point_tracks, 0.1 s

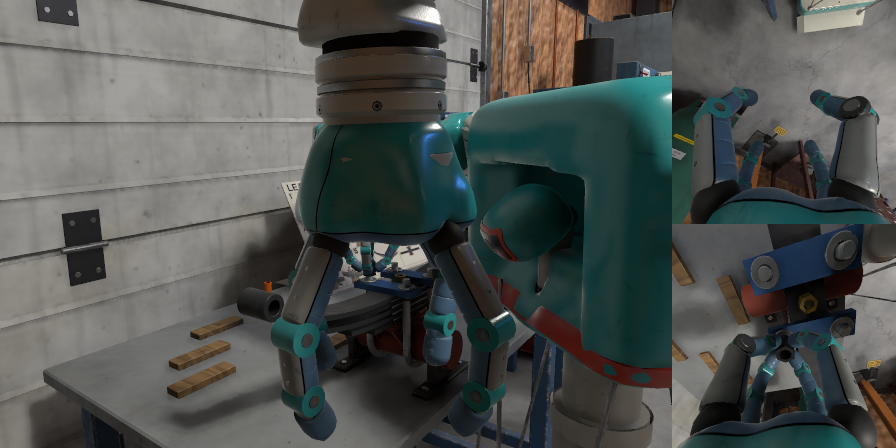R 51 63 805, 3 98 17, -14 18 -97, 14, tips 0 -13 123, 15 0 123, 0 14 123, -13 0 122. L 25 77 261, 3 98 18, 70 -15 69, 77, tips 0 45 123, 45 0 123, 0 -45 123, -45 0 123. Base. Camera 381, -3 -98 -17
0: (365.9, 187.3, 0.784)
1: (368.1, 260.7, 0.822)
2: (366.4, 266.3, 0.788)
3: (0.000, -0.013, 0.123)
4: (0.015, 0.000, 0.123)
5: (0.000, 0.014, 0.123)
6: (-0.013, 0.000, 0.122)
10: (380.3, 134.4, 0.239)
11: (437.9, 343.9, 0.294)
12: (314.5, 412.3, 0.227)
13: (0.000, 0.045, 0.123)
14: (0.045, 0.000, 0.123)
15: (0.000, -0.045, 0.123)
16: (-0.045, 0.000, 0.123)
base: (0.000, 0.000, 0.000)

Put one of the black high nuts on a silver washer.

0: (366.3, 187.3, 0.785)
1: (370.3, 262.0, 0.815)
2: (364.4, 264.9, 0.797)
3: (0.000, 0.002, 0.114)
4: (-0.007, 0.000, 0.110)
5: (0.001, -0.009, 0.108)
6: (0.007, 0.000, 0.110)
10: (379.7, 134.5, 0.239)
11: (437.4, 344.0, 0.294)
12: (314.1, 412.3, 0.227)
